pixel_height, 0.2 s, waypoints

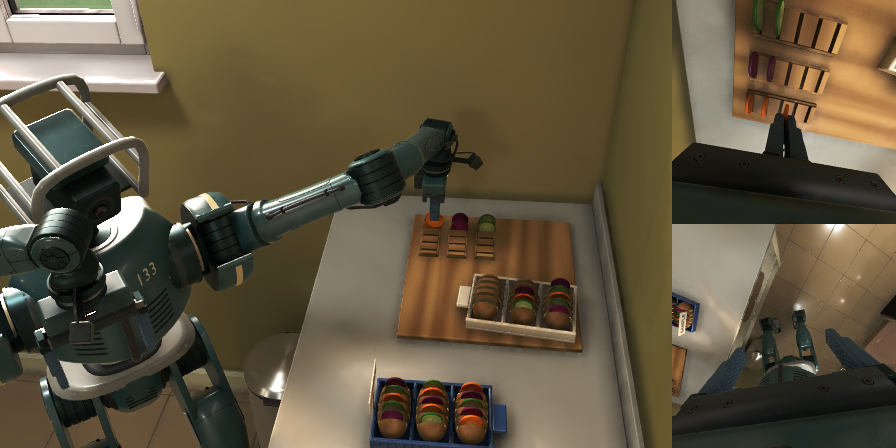R -364 759 701, 0 100 0, -86 0 -50, 110. L 150 1046 1356, -1 100 2, -18 2 -98, 4. Base. Camera 1136, -4 62 79, 100 7 0

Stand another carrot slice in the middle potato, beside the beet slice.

R105358377 L458218121500501500501 B499500500
